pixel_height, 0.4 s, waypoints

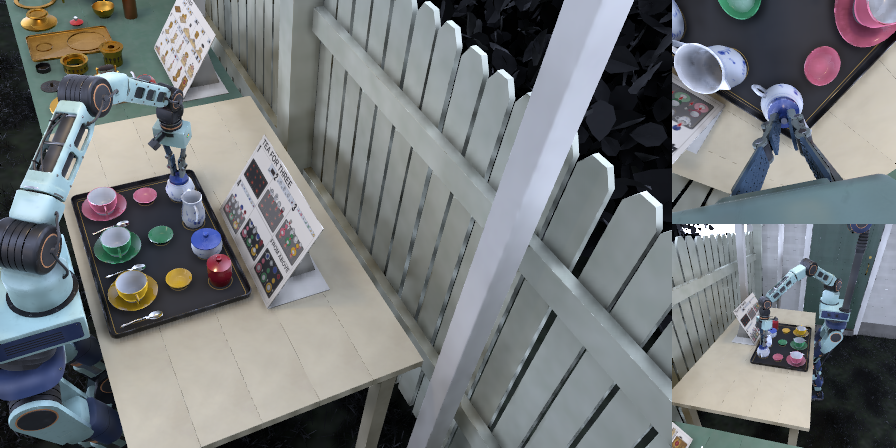R -376 1328 1532, 0 100 7, -98 -1 21, 15. Base. Camera 1443, 6 70 71, 100 -9 0

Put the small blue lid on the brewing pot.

R177170111500500500513 B500500500
